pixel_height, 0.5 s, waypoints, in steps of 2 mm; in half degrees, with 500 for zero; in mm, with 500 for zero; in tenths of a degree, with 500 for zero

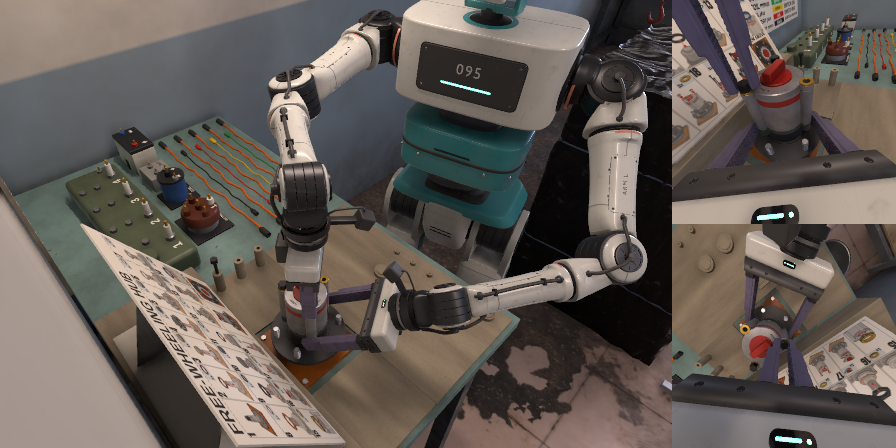R -40 617 458, 0 100 0, -6 0 -100, 14. L -28 712 494, -83 50 24, 27 0 96, 95. Base. Camera 1602, 1 68 73, 100 -1 0

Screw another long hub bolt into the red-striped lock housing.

R309305492500609500514 L318320445500500500491 B500500500
